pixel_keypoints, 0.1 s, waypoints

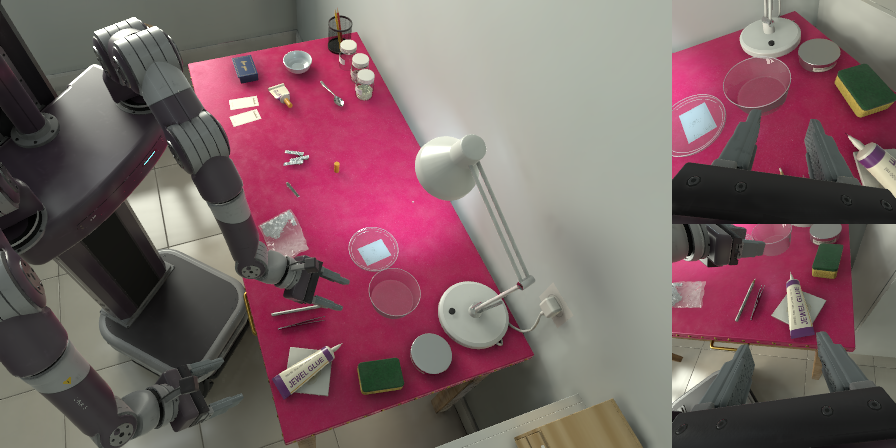R -213 304 920, 61 -2 79, 56 72 -41, 70. L 6 158 1086, 80 38 46, -26 91 -31, 50. Camera 1113, 3 -52 -85

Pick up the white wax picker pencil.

R335763499378705500400765500 L429599501477632504476589515
